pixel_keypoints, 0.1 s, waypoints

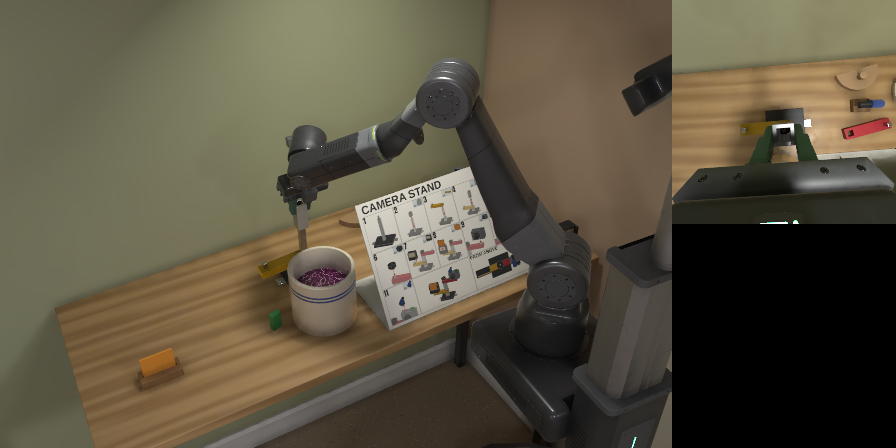R -87 -42 1714, -12 55 83, 89 -32 34, 28. Base. Camera 1191, -5 -80 -60

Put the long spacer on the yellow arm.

R469460522461504523469500518 B501499500
